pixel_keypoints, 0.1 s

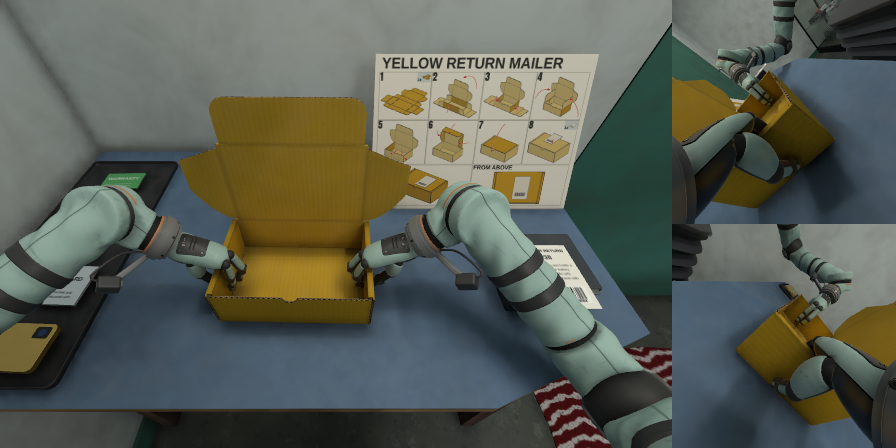R 59 99 530, -15 66 73, -99 -12 -10, 5, tips 13 37 102, 17 54 104, 3 54 104. L -180 100 524, 16 66 74, -99 13 9, 4, tips 13 -27 104, 18 -43 105, 4 -45 104. Base. Head 0 35. Camera 1285, 0 -67 -74

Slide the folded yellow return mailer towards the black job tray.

R554519499539586498528584499t501510496i500492497m500493497 L358521499388588498399585499t502483494i498515492m500504498 B505500500
